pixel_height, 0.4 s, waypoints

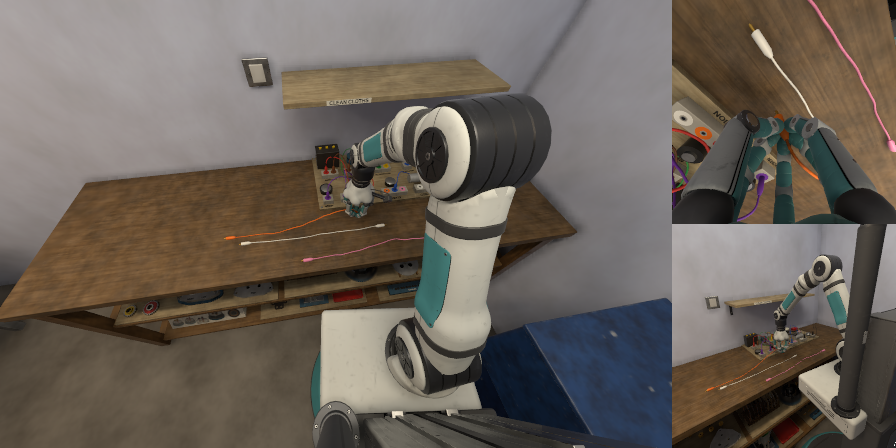R 75 652 521, -3 100 0, -98 -3 -17, 7, tips 0 -14 144, 12 -3 148, 7 9 144, -6 8 145, -10 -4 148. Base. Camera 723, 0 81 58, 100 0 0

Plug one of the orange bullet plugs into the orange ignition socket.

R355208083500500500493t500513492i471509478m487482485r513481483l528510478 B500500500
